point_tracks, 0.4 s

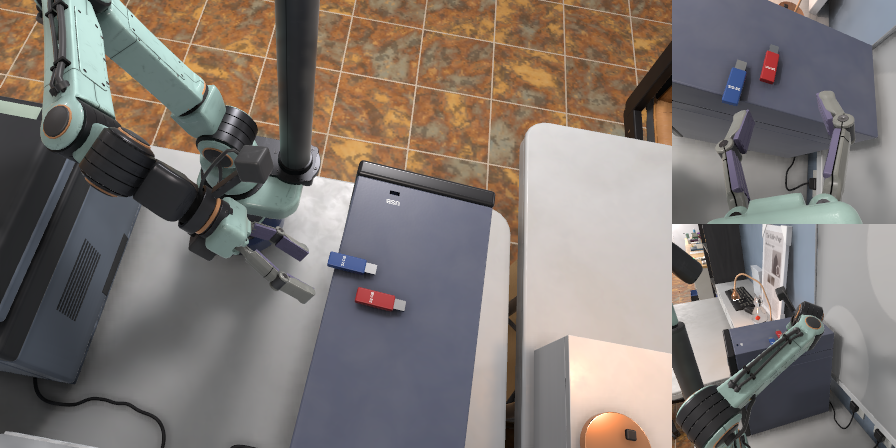R -39 47 539, 73 49 47, 14 57 -81, 55. Camera 979, 8 -41 -91
0: (198.3, 209.5, 0.483)
1: (294.5, 246.2, 0.570)
2: (300.1, 292.8, 0.509)

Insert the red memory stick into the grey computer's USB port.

0: (236.9, 235.5, 0.523)
1: (350.3, 245.2, 0.571)
2: (334.8, 309.4, 0.538)
